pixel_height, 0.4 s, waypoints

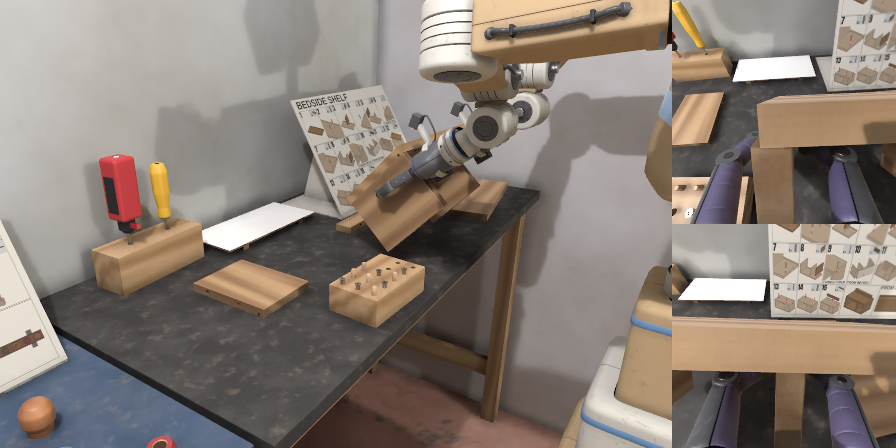R 199 288 1073, -64 61 47, 59 1 80, 8, tips 0 -11 145, 0 14 145. L 94 288 929, -64 61 47, 59 0 81, 8, tips 0 12 145, 0 -13 146. Base. Camera 430, 0 36 93, 100 0 0

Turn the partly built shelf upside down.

R425174132522501529492t500537472i500449456 L381195132521500529492t500462472i500552454 B500500500
